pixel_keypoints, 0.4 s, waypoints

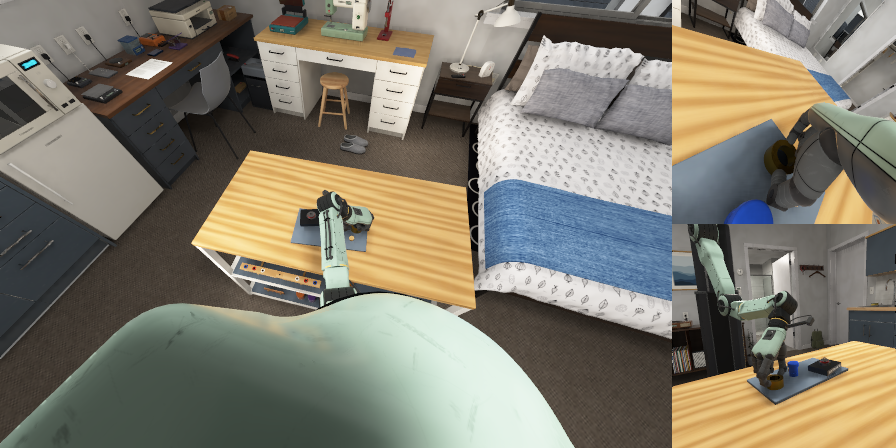R 91 13 1011, 0 55 84, 96 -24 15, 29, tips 21 23 132, 22 89 132, 8 52 86, -13 48 76. Camera 884, 1 -53 -84

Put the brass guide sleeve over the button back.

R522473476517500479524497477t501508499i502491497m500500493r500501495
